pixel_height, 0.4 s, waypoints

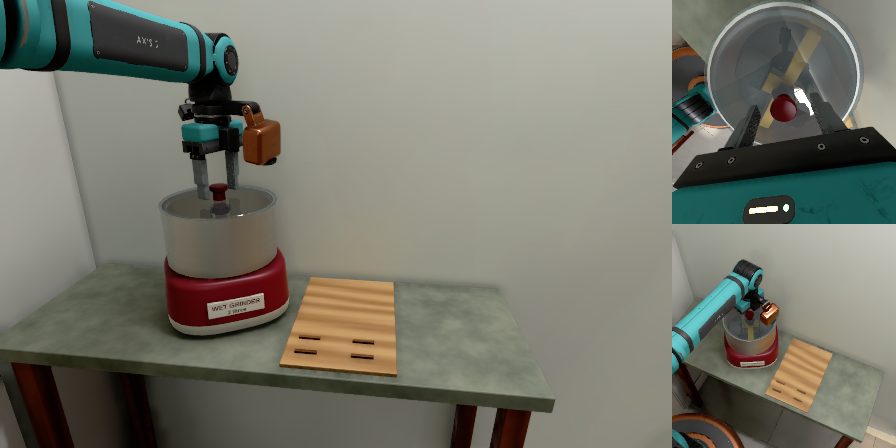R -219 209 738, -1 100 0, 44 1 90, 70. Camera 460, 0 35 93, 100 -1 0

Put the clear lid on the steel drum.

R206155317500499500500
